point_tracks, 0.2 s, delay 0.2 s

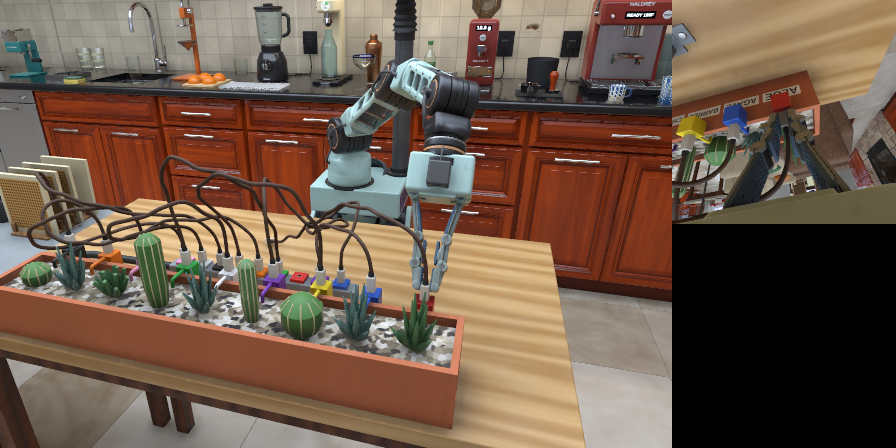R 134 78 728, -16 98 -15, 95 12 -27, 12. Base. Camera 508, -2 -91 -42
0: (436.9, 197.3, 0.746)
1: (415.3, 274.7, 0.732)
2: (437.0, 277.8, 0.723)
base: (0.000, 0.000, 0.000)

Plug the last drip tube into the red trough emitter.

0: (437.1, 195.2, 0.745)
1: (411.7, 272.1, 0.733)
2: (441.1, 276.3, 0.721)
